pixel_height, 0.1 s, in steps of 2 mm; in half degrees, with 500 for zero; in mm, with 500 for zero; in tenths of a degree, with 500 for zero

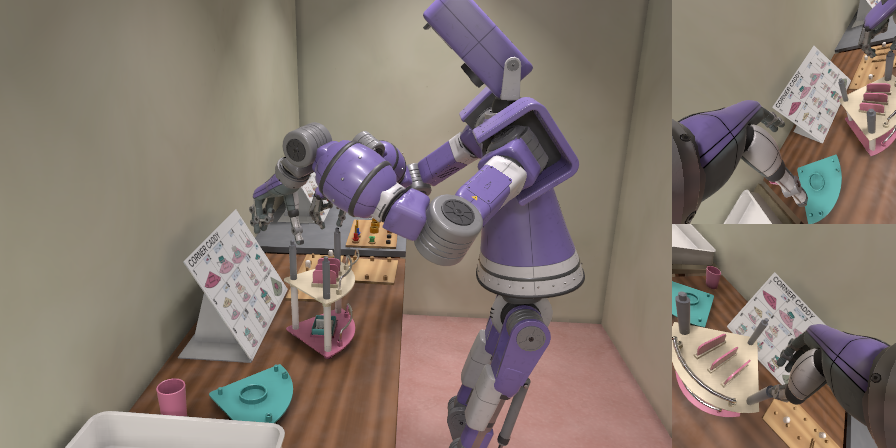R -22 497 1488, 1 100 4, -99 1 -13, 30, tips 15 24 124, 24 69 125, 6 69 125, -10 42 61. L -120 393 1119, 0 100 0, 73 0 -68, 96, tips 15 12 123, 24 -105 124, 6 -106 125, -10 -41 66. Base. Camera 1566, 0 32 95, 100 1 0

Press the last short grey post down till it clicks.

R327225529500500500501t500500500i500500500m500500500r500499503 L278231586t500500500i500499500m500500500r500500500 B500500500
